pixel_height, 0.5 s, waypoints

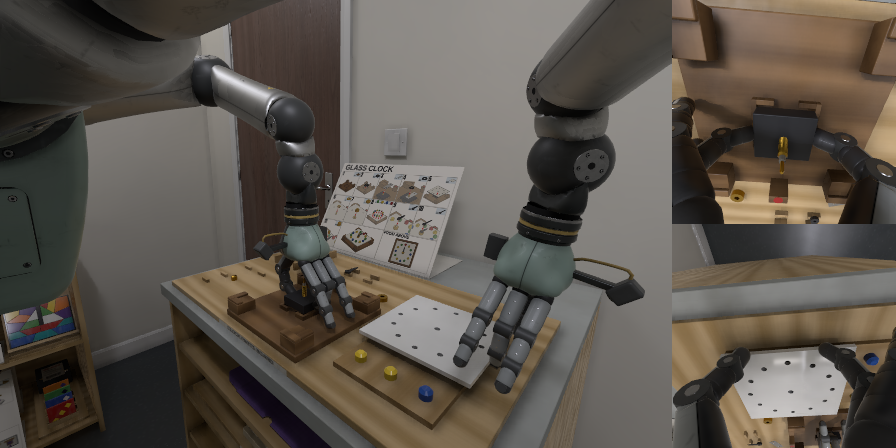R 228 241 375, -10 99 10, -71 0 -70, 72, tips 0 -46 145, 23 103 129, 0 44 147, -23 103 129. L -57 265 535, 1 100 -1, -71 1 70, 52, tips 0 36 133, 23 -91 138, 0 -35 133, -23 -91 138. Base. Camera 303, 0 22 98, 100 0 0

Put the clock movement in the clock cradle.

R510340062500500500501t500500500i500500499m500501500r500500499 L303301036500499499485t500498500i500500500m500504499r500500500 B500500500
